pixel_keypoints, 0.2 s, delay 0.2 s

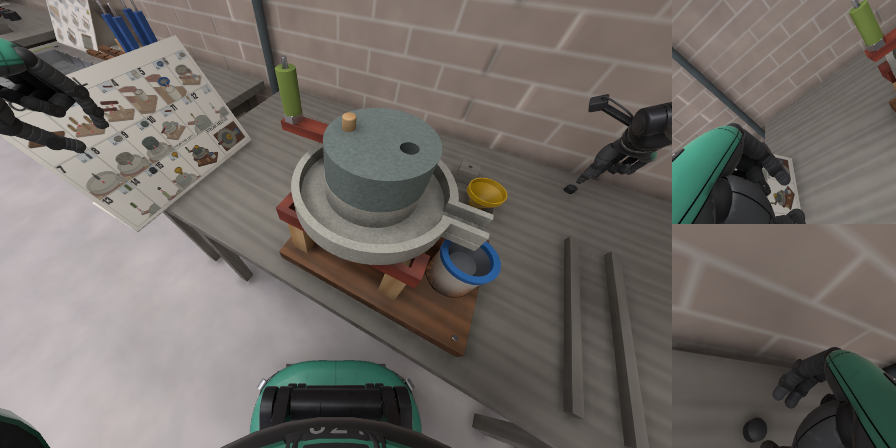R 656 -128 582, 0 57 82, 86 -42 29, 38, tips 15 20 124, 24 73 126, 7 74 126, -10 40 66, -21 39 60. L -330 -121 293, 11 35 93, -41 87 -28, 13, tips 15 -27 124, 15 -68 125, 7 -43 74, -10 -40 66, -22 -39 59. Base. Head 0 42. Camera 469, 0 -56 -83

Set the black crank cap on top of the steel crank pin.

R791376533t500500500r500500500l500500499 L110198499239377497259345502t500500500i500500500m500500500r500500500l500500499 B500500500 E501500
